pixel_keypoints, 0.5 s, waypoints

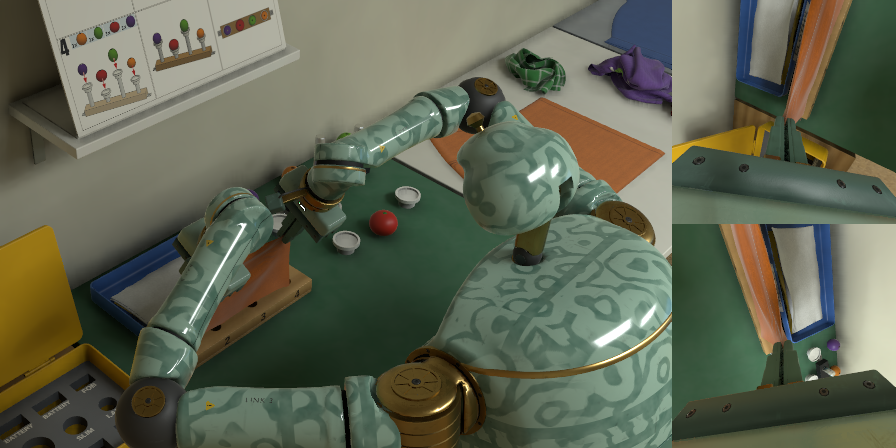R -80 15 1620, -41 49 77, -63 -76 16, 2. L -219 99 1488, -43 49 76, 63 77 -15, 3. Base. Camera 1172, 7 -79 -60

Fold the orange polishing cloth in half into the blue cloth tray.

R465431526434479526428467524 L368512528340564528330541526 B500500500
